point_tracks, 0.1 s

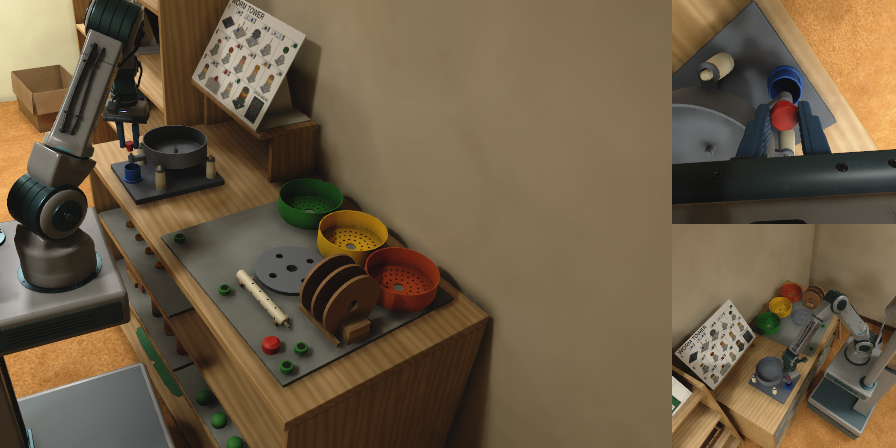R -568 -222 1624, -11 82 57, -99 -5 -11, 25. Camera 942, 11 -82 -57
0: (124.2, 101.7, 1.556)
1: (136.9, 143.0, 1.627)
2: (119.9, 141.8, 1.622)

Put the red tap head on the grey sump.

0: (125.1, 101.8, 1.561)
1: (135.1, 142.8, 1.631)
2: (122.7, 141.9, 1.627)
